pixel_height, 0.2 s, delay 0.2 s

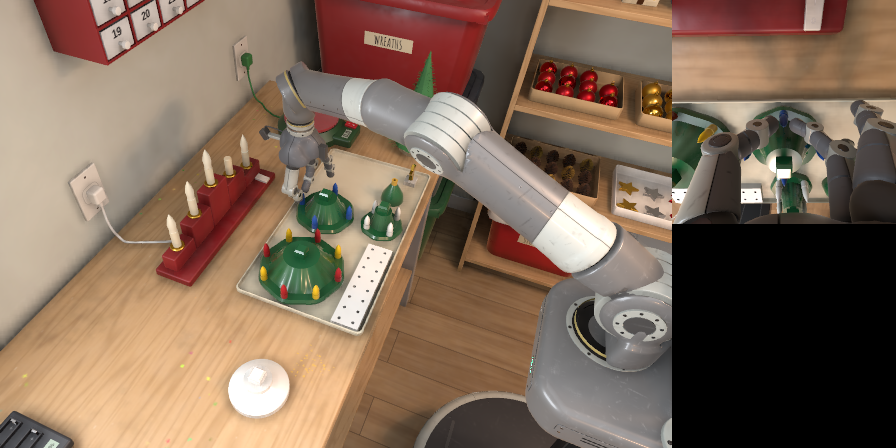R -58 833 925, 0 100 0, 44 0 90, 14, tips 0 -20 175, 30 96 176, 0 17 177, -30 95 176. Camera 896, 2 72 70, 100 -3 0

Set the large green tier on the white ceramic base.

R301191104501498499516t500492500i500525484m500508500r500524486
